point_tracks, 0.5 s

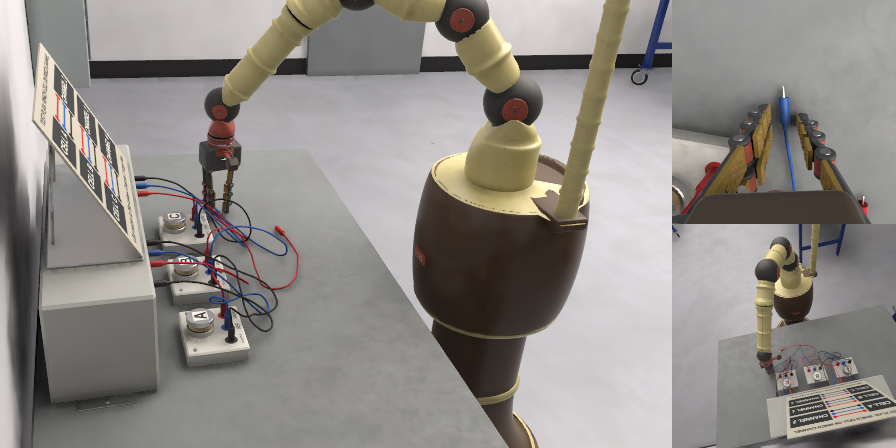R -295 -43 1899, -12 83 55, 86 -19 48, 30. Base. Camera 1736, 8 -88 -48
0: (218.7, 163.8, 1.834)
1: (207.6, 207.4, 1.887)
2: (226.1, 203.9, 1.911)
base: (0.000, 0.000, 0.000)

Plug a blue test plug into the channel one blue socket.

0: (218.8, 165.2, 1.835)
1: (207.6, 208.8, 1.889)
2: (226.1, 205.3, 1.913)
